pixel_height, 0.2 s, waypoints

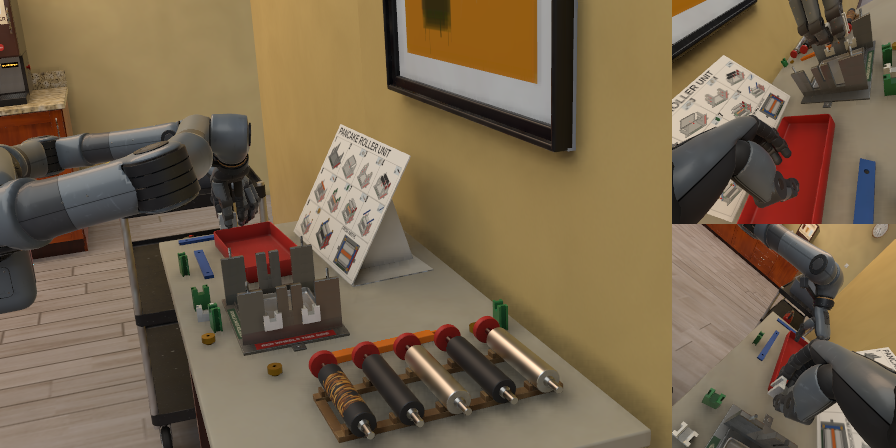R -259 492 1614, 0 100 0, -25 0 97, 11, tips 16 35 123, 25 62 124, 6 63 125, -14 58 121. L -279 561 1847, 0 100 -1, -92 1 40, 30, tips 17 -24 123, 26 -70 125, 6 -70 125, -15 -71 121. Base. Camera 666, -2 31 95, 100 8 0

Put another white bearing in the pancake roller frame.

R243228154499498500489t504521492i499486495m500492497r500501500 L233217104500500500499t500500500i500500500m500500500r500500500 B500500500
